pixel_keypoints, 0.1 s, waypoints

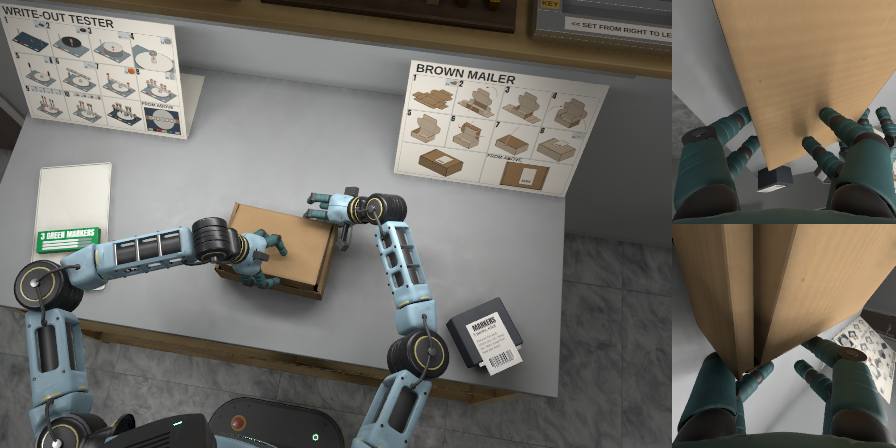R -46 -30 1376, -67 0 74, -71 -26 -65, 24, tips 19 -19 131, 19 21 132, -19 20 130, -19 -20 131. L -139 86 1280, 41 26 87, 24 -96 17, 66, tips 18 44 131, 19 -38 131, -19 -34 131, -19 29 130. Base. Camera 2165, -2 -33 -94

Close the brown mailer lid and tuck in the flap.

R515478500487484502472475498t500500499i500502501m500501500r500500500 L405540497440535497432583498t501492500i500502500m500500499r500505501 B500499500
